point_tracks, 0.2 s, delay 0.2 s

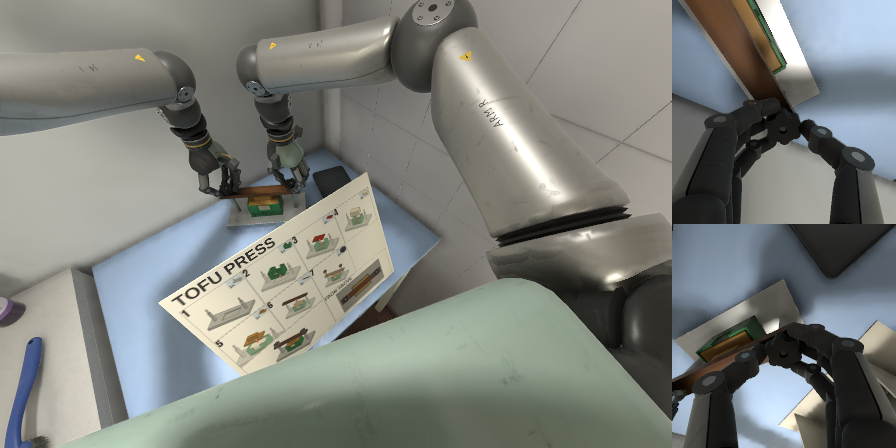R -132 -122 663, 0 57 82, 96 24 -16, 34, tips 0 -27 145, 23 13 146, 0 25 147, -23 13 147. L -323 -106 651, -1 56 83, -46 73 -50, 34, tips 0 26 145, 23 -13 147, 0 -26 147, -23 -14 147. Base. Camera 608, 0 -57 -82
0: (282.7, 147.3, 0.564)
1: (281.8, 179.7, 0.667)
2: (298.9, 183.5, 0.658)
3: (0.000, -0.027, 0.145)
4: (0.023, 0.013, 0.146)
5: (0.000, 0.025, 0.147)
6: (-0.023, 0.013, 0.147)
10: (204.4, 152.5, 0.552)
11: (217.3, 192.7, 0.638)
12: (230.6, 180.5, 0.665)
13: (0.000, 0.026, 0.145)
14: (0.023, -0.013, 0.147)
15: (0.000, -0.026, 0.147)
16: (-0.023, -0.014, 0.147)
base: (0.000, 0.000, 0.000)

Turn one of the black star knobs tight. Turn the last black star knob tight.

0: (283.0, 147.4, 0.564)
1: (288.1, 175.9, 0.677)
2: (293.2, 187.6, 0.650)
3: (0.000, -0.026, 0.145)
4: (0.023, 0.005, 0.147)
6: (-0.023, 0.010, 0.146)
10: (204.5, 152.8, 0.552)
11: (215.0, 189.8, 0.645)
12: (233.4, 183.8, 0.658)
13: (0.000, 0.025, 0.145)
14: (0.023, -0.013, 0.146)
15: (0.000, -0.025, 0.147)
16: (-0.023, -0.005, 0.146)
